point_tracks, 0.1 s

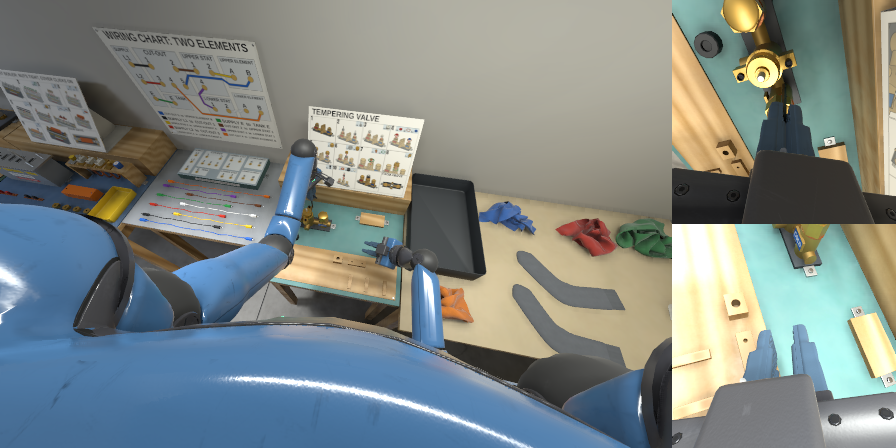R 116 86 817, -61 -10 79, 34 -93 14, 18. L -98 -110 877, 0 50 87, 62 -68 39, 4. Base. Head 11 60. Camera 882, 0 -50 -87
0: (393.6, 253.5, 0.723)
1: (365.2, 251.6, 0.815)
2: (368.5, 241.8, 0.820)
10: (306.7, 173.7, 0.773)
11: (312.0, 192.9, 0.882)
12: (307.9, 196.7, 0.872)
base: (0.000, 0.000, 0.000)
head: (0.188, 1.050)

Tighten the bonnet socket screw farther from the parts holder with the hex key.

0: (393.6, 253.5, 0.723)
1: (365.2, 251.5, 0.815)
2: (368.5, 241.8, 0.820)
10: (304.8, 172.0, 0.776)
11: (309.1, 191.2, 0.885)
12: (307.5, 195.3, 0.875)
head: (0.187, 1.050)
